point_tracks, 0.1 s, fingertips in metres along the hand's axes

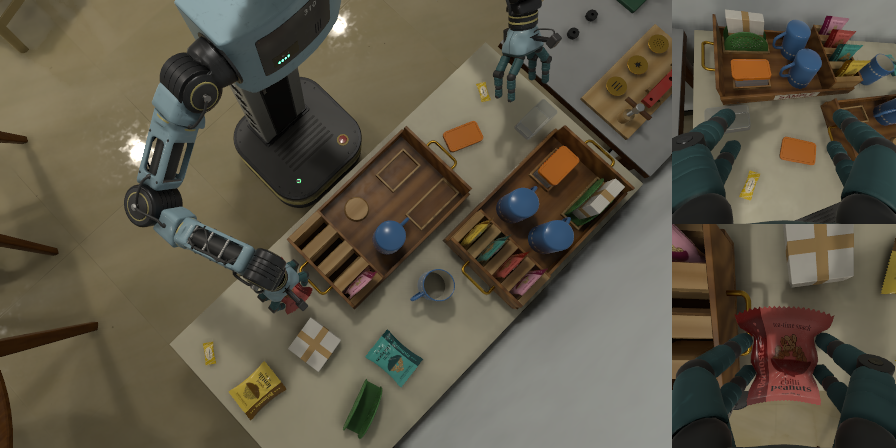R -117 157 1112, 11 31 95, -68 71 -16, 60, tips 19 -38 131, 19 38 131, -19 39 131, -19 -39 131. L 435 -325 1074, 23 77 59, -83 47 -30, 94, tips 19 55 131, 19 -55 131, -19 -55 131, -19 55 131. Base. Camera 2021, -1 -15 -99
0: (275.2, 278.5, 0.998)
1: (298.1, 276.0, 1.118)
2: (274.9, 300.3, 1.106)
3 thumb: (0.019, -0.038, 0.131)
4 index: (0.019, 0.038, 0.131)
5 middle: (-0.019, 0.039, 0.131)
6 ring: (-0.019, -0.039, 0.131)
10: (521.9, 31.6, 1.002)
11: (503.4, 93.4, 1.057)
12: (538.2, 74.8, 1.090)
13 thumb: (0.019, 0.055, 0.131)
14 index: (0.019, -0.055, 0.131)
15 middle: (-0.019, -0.055, 0.131)
16 ring: (-0.019, 0.055, 0.131)
base: (0.000, 0.000, 0.000)

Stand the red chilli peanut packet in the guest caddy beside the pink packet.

0: (285.7, 269.4, 0.983)
1: (314.4, 276.8, 1.092)
2: (290.9, 300.5, 1.079)
3 thumb: (0.019, -0.037, 0.131)
4 index: (0.019, 0.037, 0.131)
5 middle: (-0.019, 0.037, 0.131)
6 ring: (-0.019, -0.037, 0.131)
10: (521.9, 31.5, 1.002)
11: (503.4, 93.4, 1.057)
12: (538.2, 74.7, 1.091)
